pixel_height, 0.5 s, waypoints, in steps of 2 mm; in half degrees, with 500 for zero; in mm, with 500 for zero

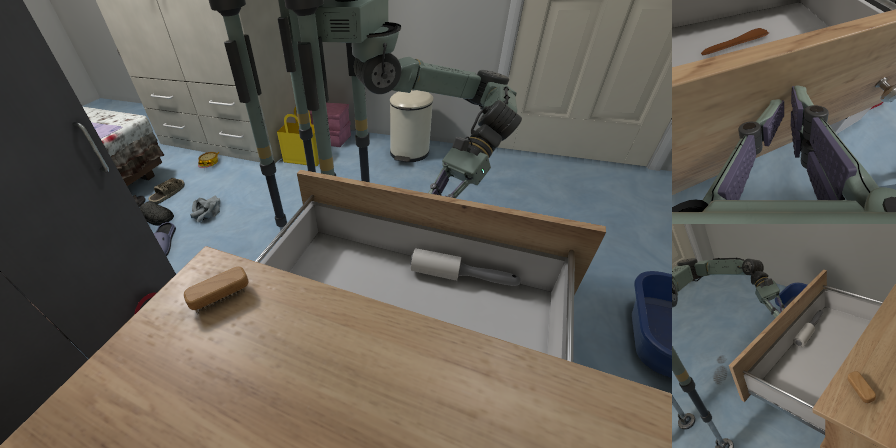R 169 516 649, -67 51 -54, -63 0 77, 14. Camera 1223, -6 64 76, 100 10 0

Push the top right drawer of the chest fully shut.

R414243353500500501499
